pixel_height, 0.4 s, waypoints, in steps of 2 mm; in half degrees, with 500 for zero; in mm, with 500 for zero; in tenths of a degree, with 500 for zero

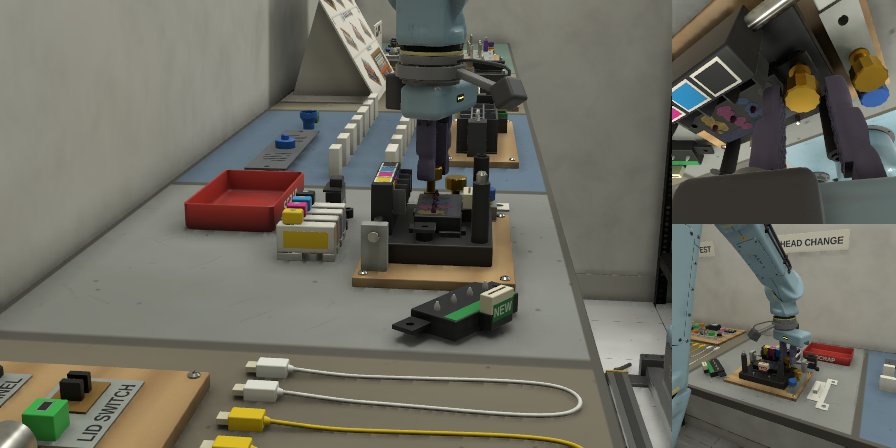R 93 216 978, -1 100 0, 48 0 88, 25. Base. Camera 1141, 0 27 96, 100 1 0

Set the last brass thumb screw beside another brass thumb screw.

R435165463500423500487 B500500500
